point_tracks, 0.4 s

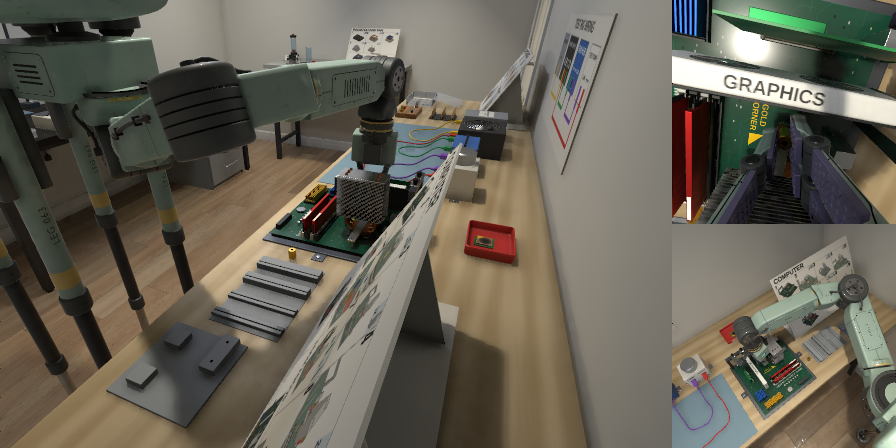R 72 -46 771, -3 88 47, 98 12 -16, 10. Base. Camera 410, 1 -86 -51
0: (373.8, 145.0, 0.715)
1: (362.0, 200.3, 0.774)
2: (376.4, 201.9, 0.769)
base: (0.000, 0.000, 0.000)

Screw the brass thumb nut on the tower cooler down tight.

0: (373.7, 144.3, 0.716)
1: (365.4, 198.1, 0.782)
2: (373.8, 202.7, 0.762)
